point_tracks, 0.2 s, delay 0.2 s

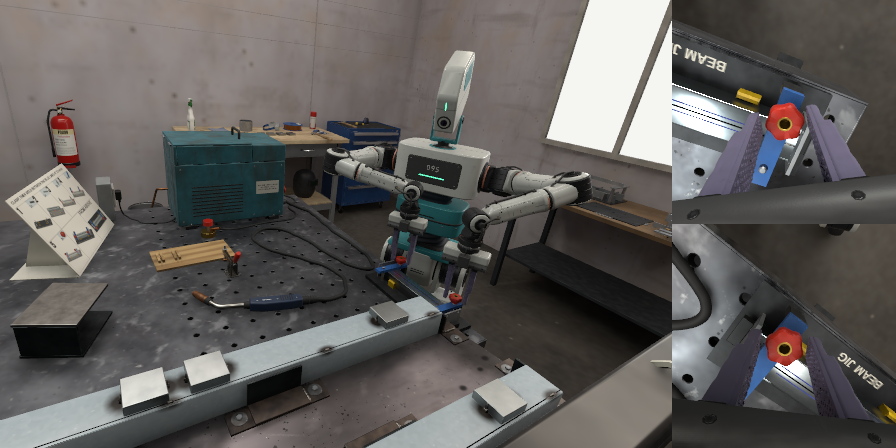R 238 126 1380, -9 92 38, 87 26 -42, 48. L 372 225 1176, -10 91 39, 86 27 -42, 48. Base. Camera 719, 10 -92 -39
0: (405.5, 227.5, 1.334)
1: (391.4, 254.7, 1.395)
2: (409.0, 260.4, 1.366)
10: (463.5, 261.7, 1.129)
11: (465.6, 299.2, 1.162)
12: (443.9, 291.5, 1.190)
base: (0.000, 0.000, 0.000)

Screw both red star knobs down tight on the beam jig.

0: (405.5, 227.4, 1.334)
1: (394.7, 255.8, 1.389)
2: (405.6, 259.2, 1.371)
10: (463.5, 261.8, 1.129)
11: (461.4, 297.9, 1.167)
12: (448.0, 293.1, 1.185)
